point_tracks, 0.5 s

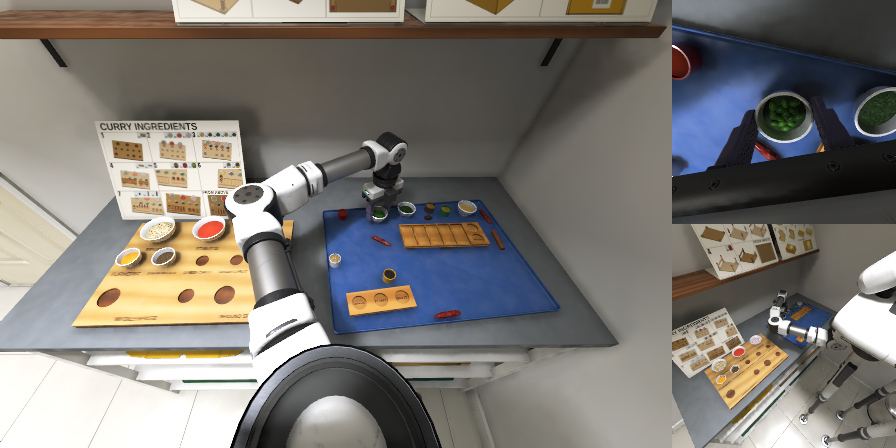R 134 -36 764, -1 67 74, 86 -37 34, 56. Base. Head 0 48. Camera 587, 0 -67 -74
0: (383.1, 181.2, 0.676)
1: (367.4, 215.9, 0.751)
2: (386.8, 207.4, 0.777)
base: (0.000, 0.000, 0.000)
head: (0.000, 0.837)

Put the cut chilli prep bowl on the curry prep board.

0: (364.2, 166.2, 0.616)
1: (350.4, 205.1, 0.693)
2: (369.8, 197.2, 0.717)
head: (-0.002, 0.837)
